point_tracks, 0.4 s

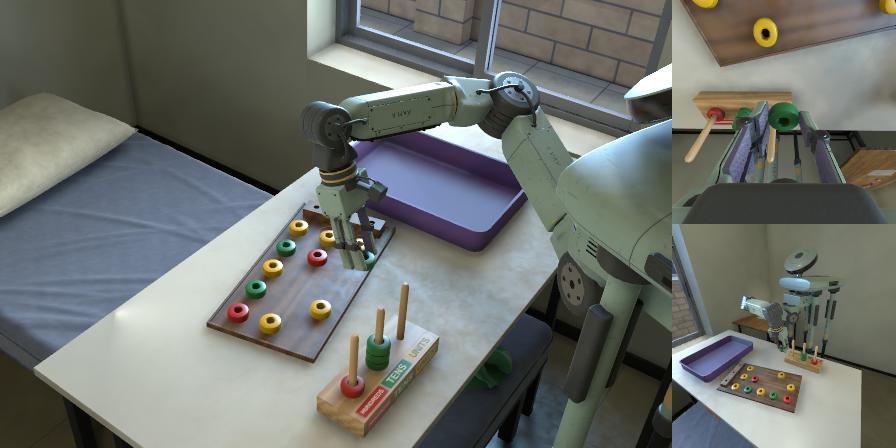R 45 51 1408, 25 87 43, 58 -49 65, 39. Base. Camera 1065, 2 -79 -61
0: (343.6, 191.5, 1.357)
1: (351.2, 260.4, 1.389)
2: (369.8, 243.3, 1.427)
base: (0.000, 0.000, 0.000)

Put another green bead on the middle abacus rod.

0: (354.2, 201.4, 1.263)
1: (363.9, 273.8, 1.297)
2: (380.5, 258.0, 1.330)
